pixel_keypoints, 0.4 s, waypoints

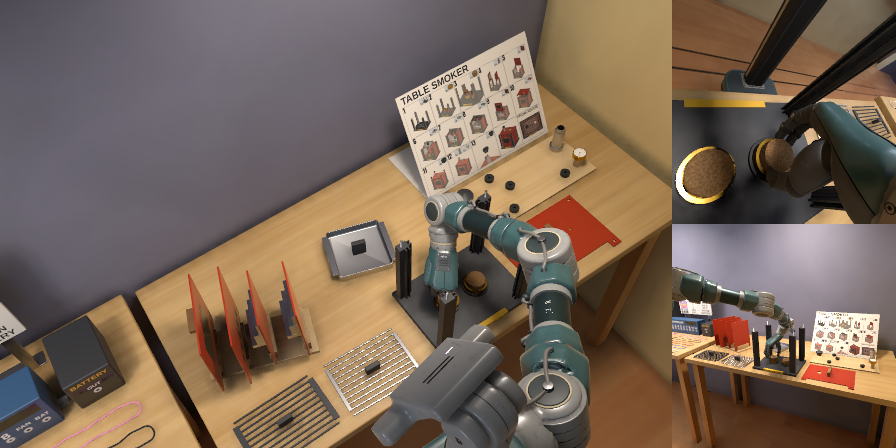R 263 167 1613, 10 59 80, -13 81 -57, 38, tips 15 19 124, 25 72 125, 6 72 125, -10 43 56, -22 42 50. Base. Camera 1477, -9 -58 -81

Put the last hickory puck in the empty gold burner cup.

R611564502610594499609617505t501519496i499491498m500492497r500500500l500500501 B500499500
